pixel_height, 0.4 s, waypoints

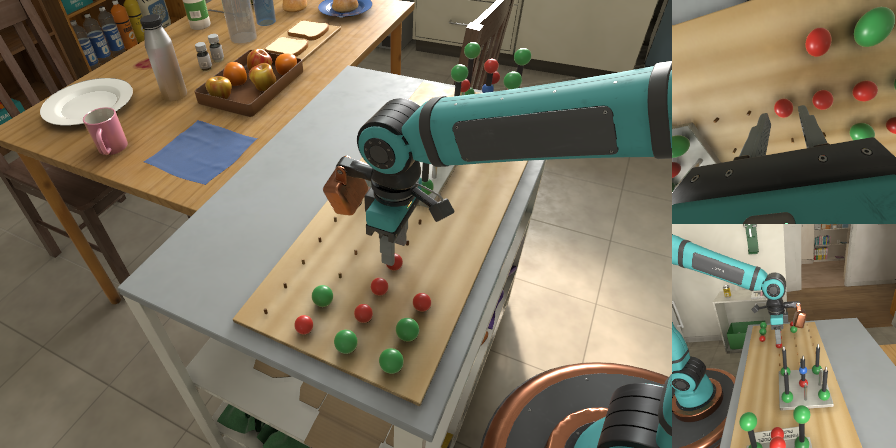R 53 630 587, 0 100 0, -48 0 -88, 40. Camera 689, -5 69 72, 100 7 0

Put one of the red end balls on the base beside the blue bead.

R393260027
